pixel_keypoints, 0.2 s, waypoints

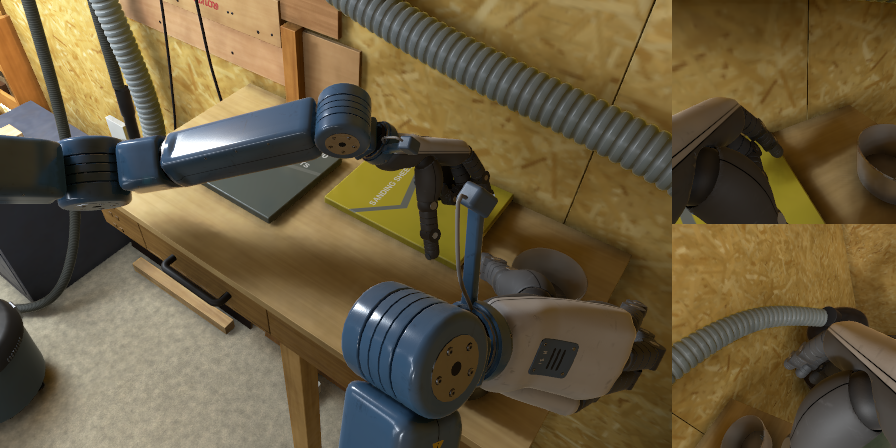R 242 73 617, 27 -16 95, 92 35 -20, 136, tips 21 -15 175, 30 148 177, 6 149 178, -18 150 173, -40 147 146. L 208 -3 931, 39 84 38, -73 53 -44, 87, tips 21 12 176, 21 -131 178, 9 -62 105, -14 -57 93, -30 -55 85. Camera 718, 0 -70 -72

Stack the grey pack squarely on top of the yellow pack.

R730653500648559500789638500 L570386475575506495613449489t500500500i500511500m500500500r500500500l500500500
